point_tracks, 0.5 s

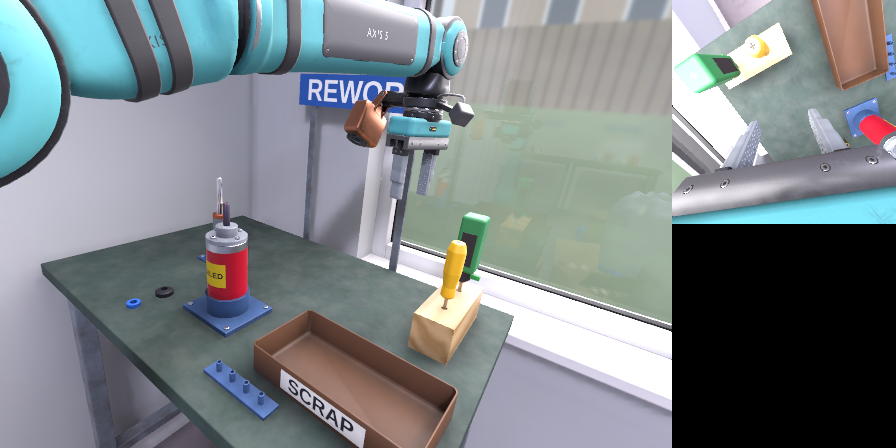R 131 -60 598, -9 94 32, -77 14 -63, 64. Camera 1168, 9 -94 -32
0: (421.0, 118.0, 0.559)
1: (423.6, 187.1, 0.624)
2: (393.8, 190.9, 0.572)

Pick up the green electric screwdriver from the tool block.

0: (492.7, 127.7, 0.569)
1: (483.3, 193.5, 0.640)
2: (470.2, 200.7, 0.576)
